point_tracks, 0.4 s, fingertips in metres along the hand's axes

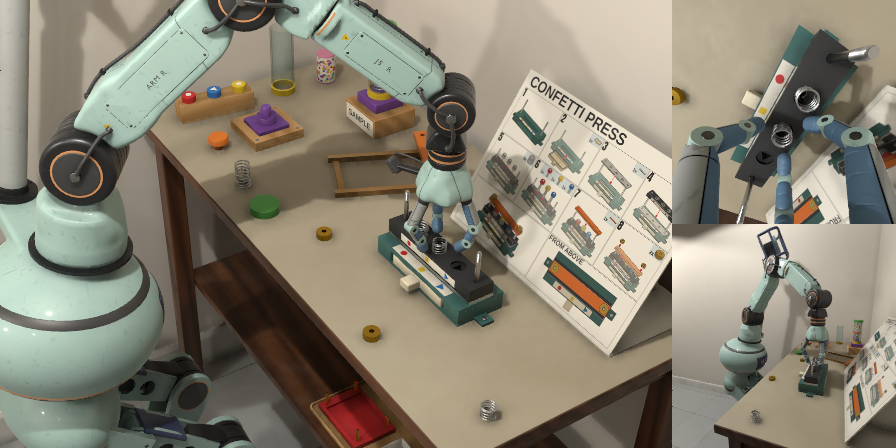R 170 23 1709, -1 80 59, 85 -30 42, 50, tips 0 -33 146, 29 16 147, -29 17 146. Camera 1895, 0 -81 -59
0: (444.3, 175.9, 1.638)
1: (421.5, 243.5, 1.694)
2: (456.4, 230.3, 1.724)
3 thumb: (0.000, -0.033, 0.146)
4 index: (0.029, 0.016, 0.147)
5 middle: (-0.029, 0.017, 0.146)

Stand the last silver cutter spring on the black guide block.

0: (437.1, 156.6, 1.597)
1: (425.2, 231.0, 1.646)
2: (461.2, 214.6, 1.673)
4 index: (0.029, 0.017, 0.147)
5 middle: (-0.029, 0.016, 0.146)
